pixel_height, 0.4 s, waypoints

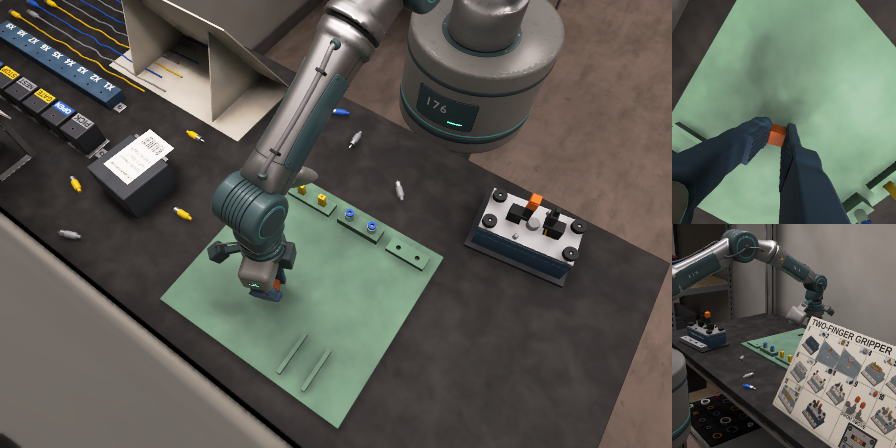R -116 769 315, 1 100 0, 20 0 98, 17. Base. Camera 810, -1 87 49, 100 1 0

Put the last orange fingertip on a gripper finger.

R354250106501510500492
